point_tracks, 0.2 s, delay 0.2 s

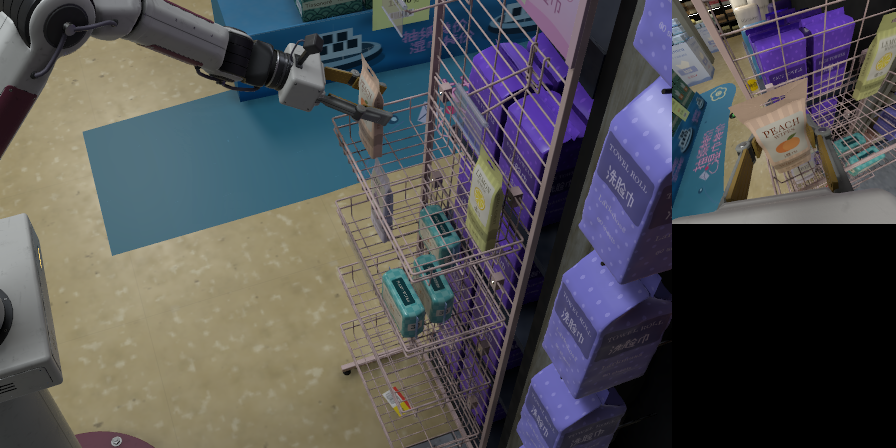R 72 -212 1487, 89 22 40, 10 76 -64, 62. Camera 1343, -3 -64 -77
0: (314.5, 81.4, 1.439)
1: (373.4, 85.6, 1.513)
2: (379.5, 117.2, 1.461)

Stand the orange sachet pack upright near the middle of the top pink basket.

0: (314.5, 77.7, 1.430)
1: (373.7, 82.1, 1.504)
2: (379.8, 113.7, 1.452)
